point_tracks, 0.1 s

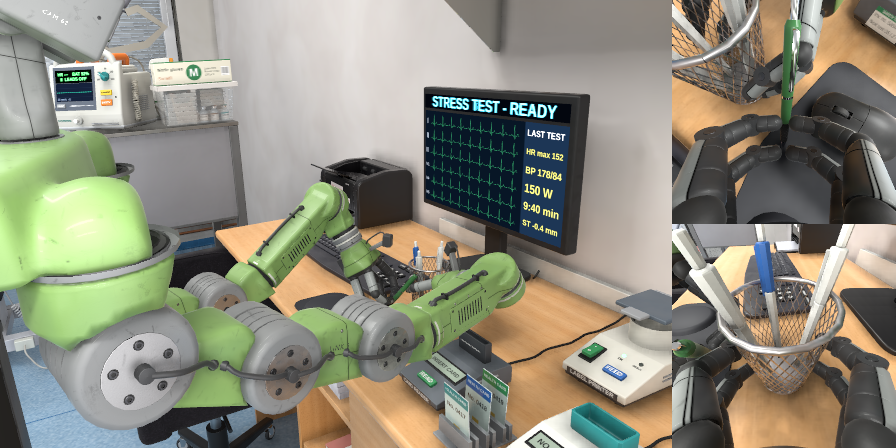R 204 149 1157, -29 21 93, 93 -15 32, 72, tips 18 -45 147, 18 43 146, -18 41 147, -18 -43 147. L 110 171 1144, 52 85 5, -40 29 -87, 6, tips 18 12 131, 18 -10 131, -18 -10 131, -18 10 131. Camera 544, -5 -95 -30
0: (458.1, 286.9, 1.044)
1: (411.1, 296.7, 1.142)
2: (448.7, 288.4, 1.171)
3: (0.018, -0.045, 0.147)
4: (0.018, 0.043, 0.146)
5: (-0.018, 0.041, 0.147)
6: (-0.018, -0.043, 0.147)
10: (357.4, 255.7, 1.139)
11: (384.8, 306.4, 1.133)
12: (388.7, 301.2, 1.156)
13: (0.018, 0.012, 0.131)
14: (0.018, -0.010, 0.131)
15: (-0.018, -0.010, 0.131)
16: (-0.018, 0.010, 0.131)

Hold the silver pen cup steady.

0: (458.1, 286.9, 1.045)
1: (414.2, 296.0, 1.144)
2: (445.7, 289.0, 1.169)
3: (0.018, -0.036, 0.146)
4: (0.018, 0.029, 0.145)
5: (-0.018, 0.027, 0.145)
6: (-0.018, -0.029, 0.145)
10: (357.4, 255.7, 1.139)
11: (385.1, 306.0, 1.135)
12: (388.4, 301.7, 1.154)
13: (0.018, 0.011, 0.131)
14: (0.018, -0.008, 0.131)
15: (-0.018, -0.005, 0.131)
16: (-0.018, 0.005, 0.131)
